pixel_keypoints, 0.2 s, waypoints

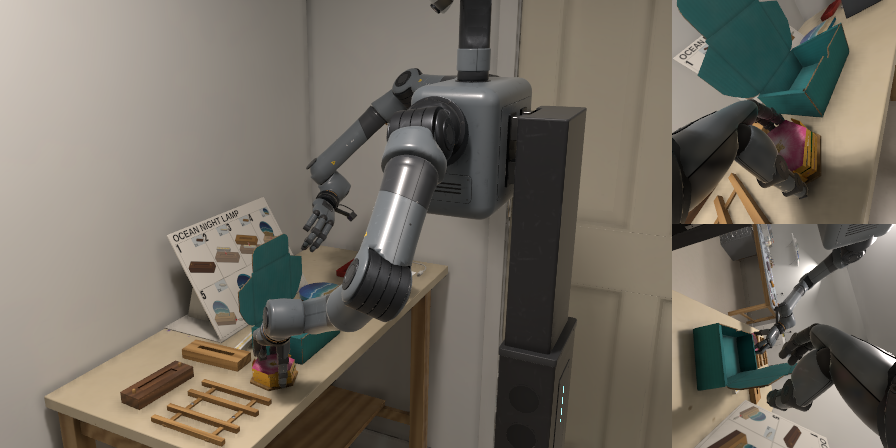R -73 55 1745, -56 81 -17, 22 -5 -97, 53, tips 16 12 124, 27 82 125, 6 81 125, -13 40 67. L -136 320 1480, -4 92 40, 38 38 -84, 90, tips 17 7 123, 28 -100 125, 6 -99 125, -13 -40 67. Base. Camera 762, -2 -96 -29

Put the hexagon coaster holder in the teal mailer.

R497475499469530502474529497t500500500i500500500m500499500 L439643500445732502431692498t500499500i500496499m500501500r500500500 B500500500
